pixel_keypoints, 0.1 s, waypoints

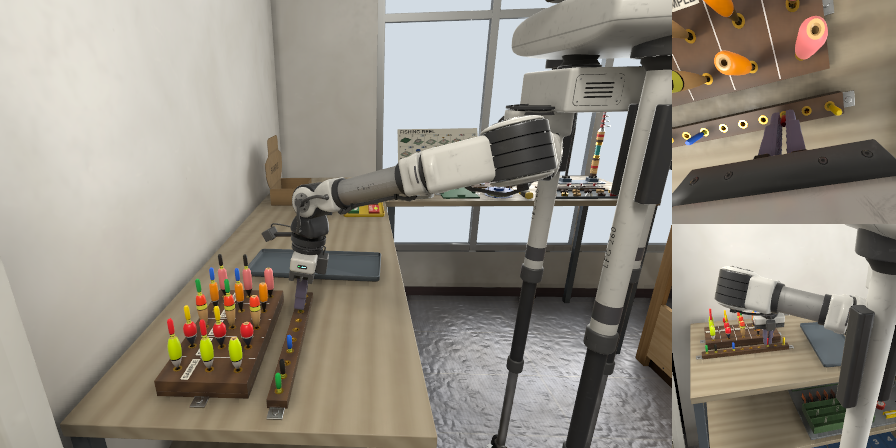R -76 163 814, -15 94 32, 7 -32 95, 8. Base. Camera 457, -2 -95 -32

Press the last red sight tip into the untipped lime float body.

R466507465459591471461584463 B500500500
